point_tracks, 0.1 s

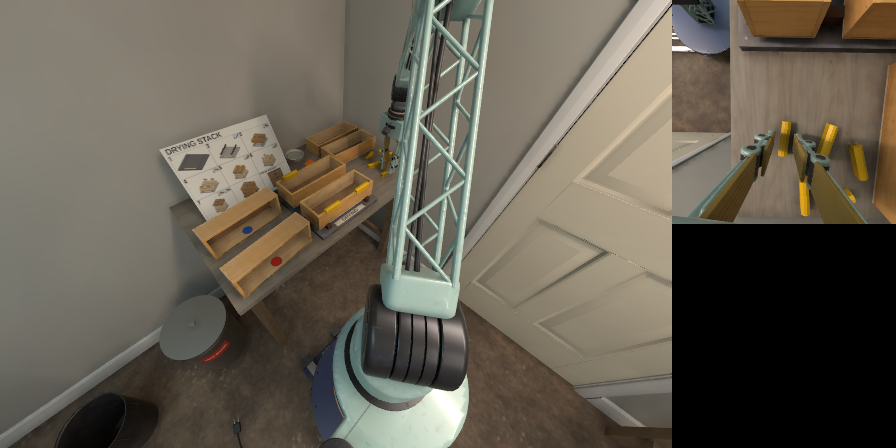R 251 -278 1078, 0 65 76, -60 -61 52, 36. Base. Camera 690, 0 -65 -76
0: (392.0, 142.2, 0.987)
1: (391.5, 168.1, 1.063)
2: (383.1, 162.5, 1.093)
base: (0.000, 0.000, 0.000)

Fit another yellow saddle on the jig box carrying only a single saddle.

0: (391.2, 146.2, 1.001)
1: (390.7, 171.4, 1.078)
2: (382.4, 165.8, 1.107)
